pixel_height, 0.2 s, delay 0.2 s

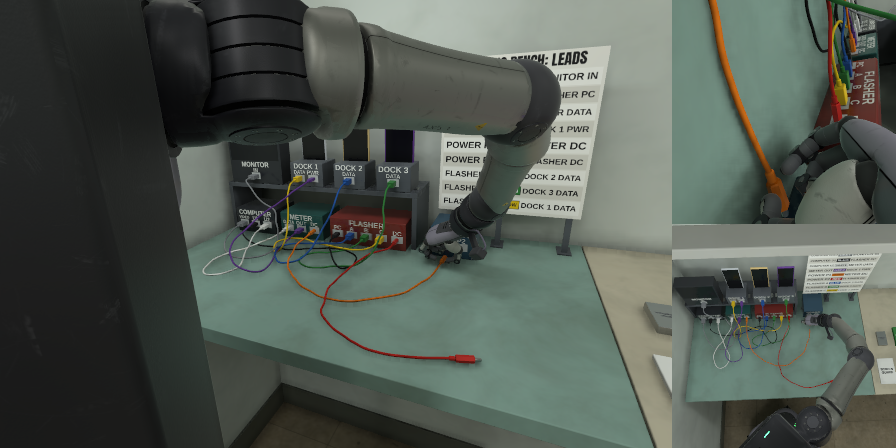R 219 360 761, 22 90 37, -86 0 52, 11, tips 14 23 91, 14 56 92, 5 37 62, -8 34 55. Base. Camera 362, -2 33 95, 100 5 0

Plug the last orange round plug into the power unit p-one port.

R441262000500500500499t500502500i500497500m500499500r500500500 B500500500
